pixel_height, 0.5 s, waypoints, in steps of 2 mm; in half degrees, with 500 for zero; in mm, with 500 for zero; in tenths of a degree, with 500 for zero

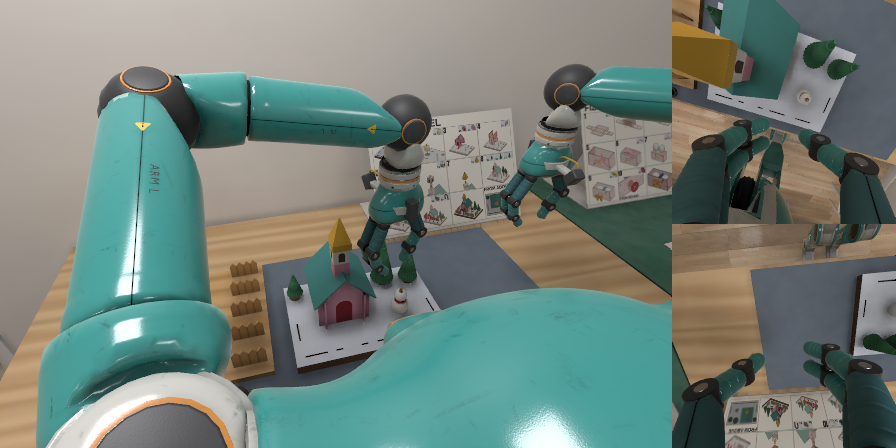R 362 407 598, 0 100 0, -98 0 -20, 42, tips 0 -30 145, 12 29 147, -12 29 147. L 84 411 477, 0 100 0, 88 0 48, 31, tips 0 25 146, 12 -23 147, -12 -23 147. Base. Camera 1429, -1 58 82, 100 3 0

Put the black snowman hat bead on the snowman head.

R528212511500500500501t500500500i500500500m500500500 L342300501499500500501t500500500i500500500m500499500
